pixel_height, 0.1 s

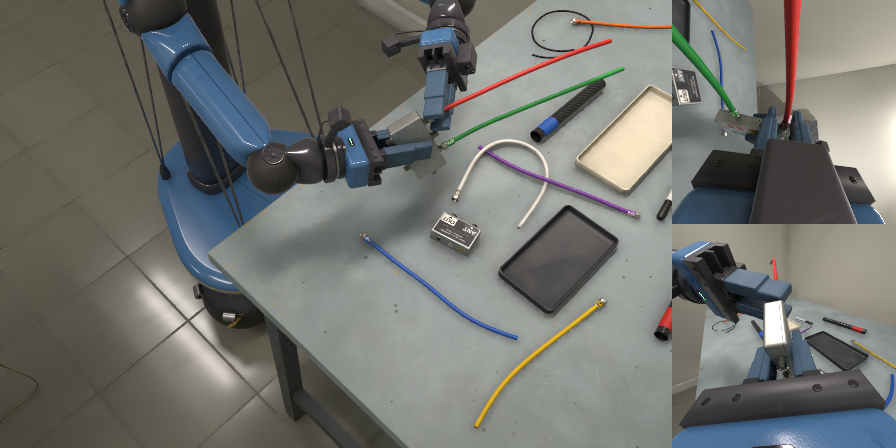R 116 759 661, 96 7 26, 27 -12 -96, 24. L 138 711 670, -17 19 -97, -42 -90 -10, 21. Base. Camera 932, -1 83 56, 100 1 0

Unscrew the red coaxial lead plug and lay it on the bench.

R418142173500500500477 L436115223477511492500 B500500500
